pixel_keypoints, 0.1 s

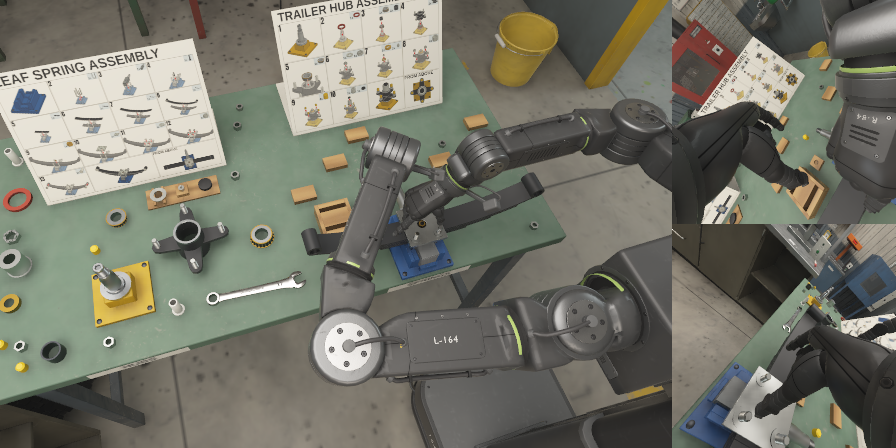R 166 5 969, -1 51 86, -95 26 -17, 57, tips 14 -8 104, 13 88 104, 5 36 62, -8 34 56, -18 33 50. L 106 -101 922, -3 49 87, -14 86 -48, 45, tips 13 0 104, 13 -79 106, 6 -37 62, -8 -34 55, -18 -33 50. Base. Camera 988, 3 -48 -88

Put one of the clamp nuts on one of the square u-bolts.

R592452500599494500562511499t499498500i500501500m500500500r500500500l500500499 L563359500552439502555402499t500500500i500500500m500500499r500500499l500500500
